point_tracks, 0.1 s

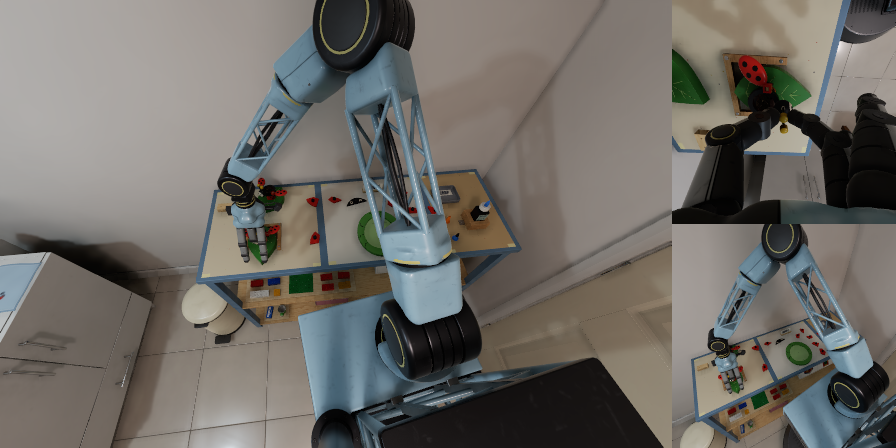R -281 32 909, -6 57 82, 11 82 -56, 8, tips 0 -17 175, 30 103 173, 0 14 178, -30 95 176. Camera 1772, 0 -55 -83
0: (248.8, 211.8, 0.810)
1: (256.2, 228.9, 0.916)
2: (255.8, 235.4, 0.901)
3: (0.000, -0.017, 0.175)
4: (0.030, 0.103, 0.173)
5: (0.000, 0.014, 0.178)
6: (-0.030, 0.095, 0.176)

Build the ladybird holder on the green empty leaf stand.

0: (248.7, 211.8, 0.809)
1: (256.2, 228.7, 0.916)
2: (255.7, 235.5, 0.900)
3: (0.000, -0.018, 0.175)
4: (0.030, 0.103, 0.174)
6: (-0.030, 0.096, 0.176)
